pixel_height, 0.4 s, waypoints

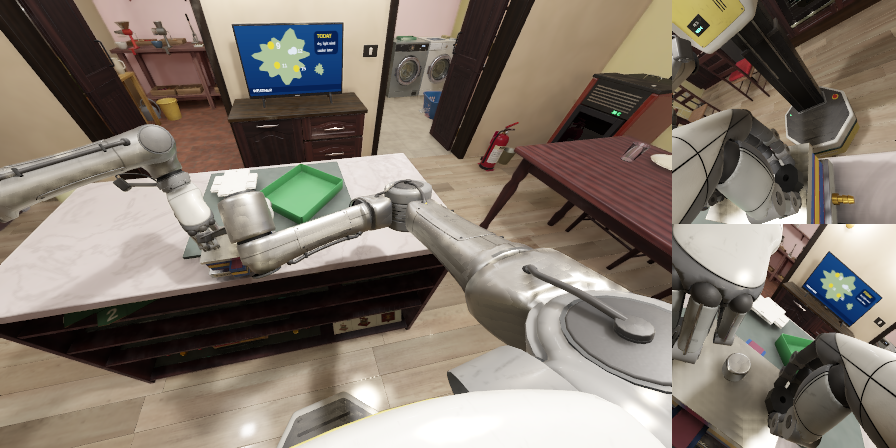R -199 450 402, -3 99 14, -26 -15 95, 26, tips 15 30 133, 25 73 135, 7 72 134, -11 43 69. L -333 449 376, -3 99 15, -65 -13 75, 27, tips 15 -27 134, 26 -70 135, 7 -70 135, -11 -43 70. Base. Head -19 46. Camera 570, 0 72 70, 100 0 0

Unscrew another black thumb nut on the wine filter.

R261231121502411487483t505541481i498478493m499481492r500500495 L207239121502411487483t504461484i497516494m499515493r500500495 B500500500 E500500
